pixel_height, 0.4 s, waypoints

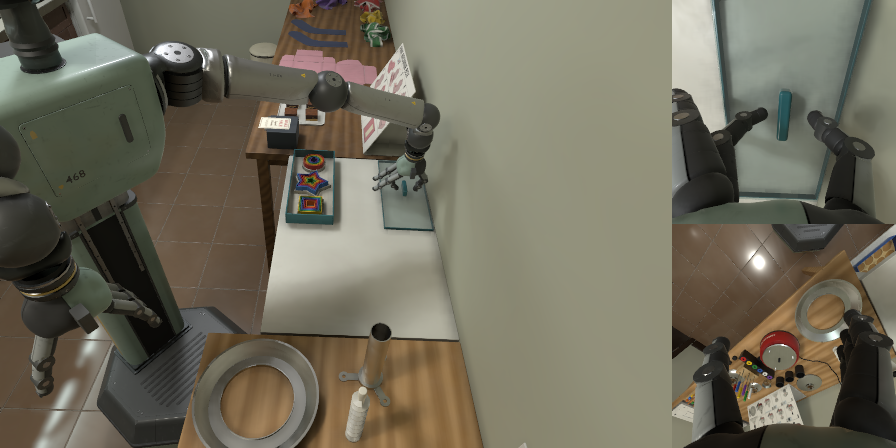R -309 540 287, 0 100 0, 62 0 79, 126, tips 0 -75 145, 23 74 147, 0 74 147, -23 74 147. L 274 862 1060, 0 98 19, 100 0 -2, 47, tips 0 37 145, 23 -100 131, 0 -27 147, -23 -102 129. Base. Camera 896, 3 70 71, 100 -5 0

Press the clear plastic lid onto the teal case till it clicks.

R097344356500500500500 L404186033500501500487t500493499i500499499m500509499r500503503 B500500499
